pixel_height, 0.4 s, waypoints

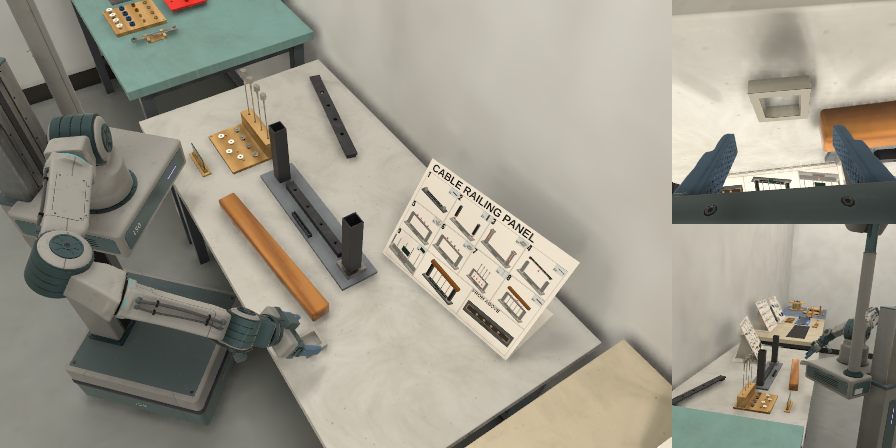R -72 1158 618, 54 76 35, -54 0 84, 86. Base. Camera 1220, 0 77 63, 100 0 0

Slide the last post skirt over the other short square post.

R305337045500501500497 B500500500
